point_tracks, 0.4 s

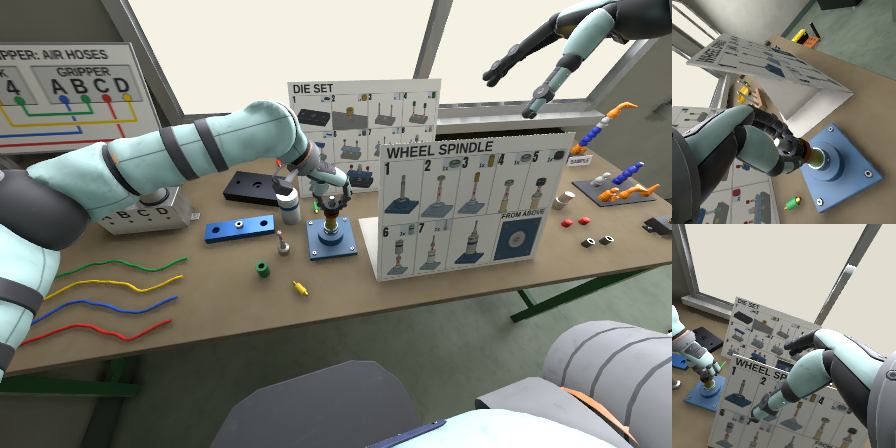R 214 -164 275, -50 54 68, -1 -79 62, 81, tips 13 -10 103, 18 89 104, 3 90 105. L -10 -42 491, -5 62 78, -97 17 -20, 24, tips 13 -21 104, 20 -58 105, 5 -57 105. Base. Head -15 44. Camera 493, 4 -62 -79
0: (652.6, -41.3, 0.194)
1: (532.0, 108.4, 0.244)
2: (491.5, 73.8, 0.306)
3: (0.013, -0.010, 0.103)
4: (0.018, 0.089, 0.104)
5: (0.003, 0.090, 0.105)
10: (332.9, 157.1, 0.397)
11: (320.6, 205.2, 0.487)
12: (340.2, 202.1, 0.495)
13: (0.013, -0.021, 0.104)
14: (0.020, -0.058, 0.105)
15: (0.005, -0.057, 0.105)
base: (0.000, 0.000, 0.000)
head: (-0.268, 0.764)

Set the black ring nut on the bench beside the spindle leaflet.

0: (652.8, -40.9, 0.194)
1: (532.3, 108.6, 0.244)
2: (491.8, 74.0, 0.306)
10: (332.4, 155.9, 0.395)
11: (328.1, 207.4, 0.480)
12: (333.8, 198.6, 0.497)
13: (0.014, -0.039, 0.098)
14: (0.019, -0.049, 0.103)
15: (0.005, -0.047, 0.102)
head: (-0.267, 0.763)
